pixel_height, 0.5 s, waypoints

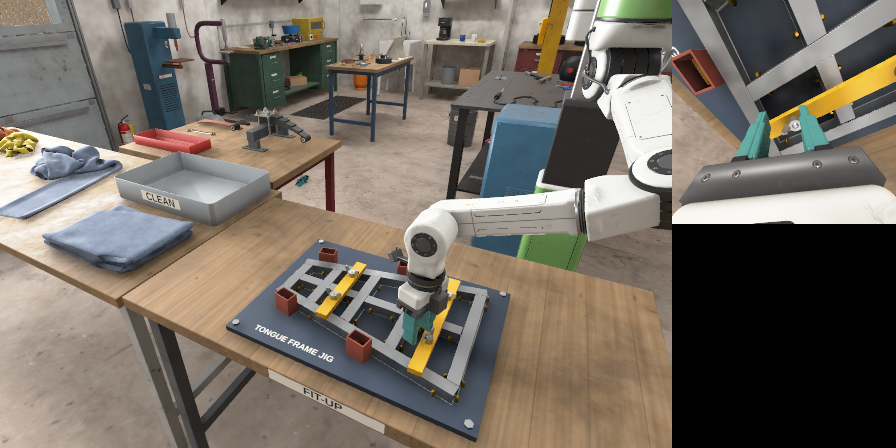R 160 579 572, 0 100 -1, 75 1 66, 41. Base. Camera 658, -1 50 87, 100 1 0

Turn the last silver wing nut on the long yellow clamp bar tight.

R427334067501498499501 B500500500
